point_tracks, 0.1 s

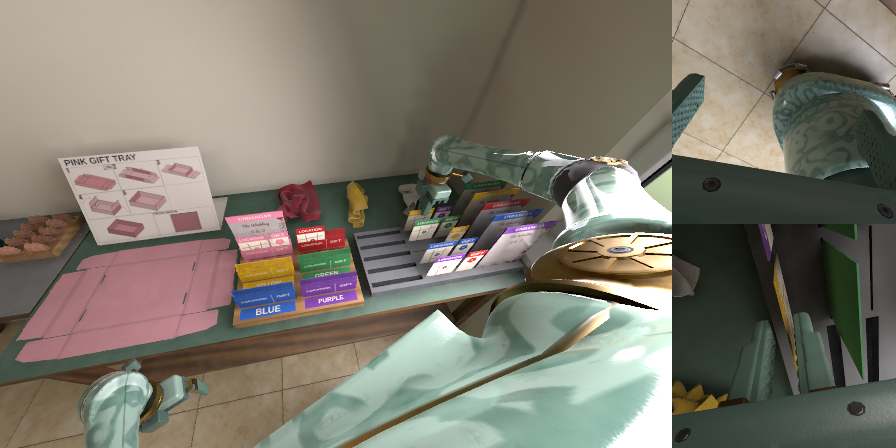R 288 -49 739, 0 67 74, 18 73 -66, 16. L -383 441 542, 0 67 74, 85 -39 35, 110. Base. Head -32 48. Camera 1433, 0 -67 -74
0: (434.3, 178.4, 0.650)
1: (420.0, 204.5, 0.751)
2: (424.8, 211.9, 0.727)
10: (145.8, 401.2, 0.453)
11: (205.2, 387.6, 0.565)
12: (146.1, 424.3, 0.519)
base: (0.000, 0.000, 0.000)
head: (-0.559, 0.837)

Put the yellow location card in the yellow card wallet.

0: (434.1, 178.9, 0.652)
1: (419.9, 204.8, 0.753)
2: (424.6, 212.3, 0.729)
10: (145.7, 401.4, 0.453)
11: (205.1, 387.6, 0.565)
12: (146.0, 424.4, 0.519)
